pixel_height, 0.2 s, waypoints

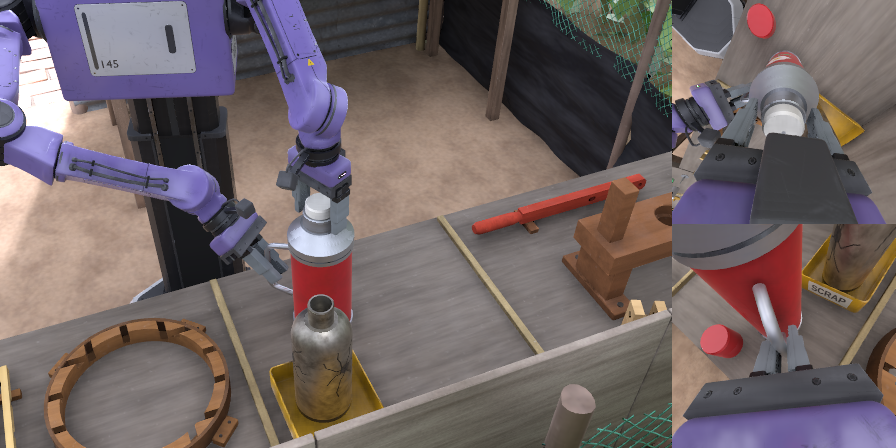R -115 1001 957, 68 67 -31, -41 0 -91, 15. L -31 844 938, 0 100 0, 74 0 -67, 72. Camera 1110, 0 68 73, 100 1 0

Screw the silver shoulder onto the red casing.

R275271108500500500485 L319212266500500500460
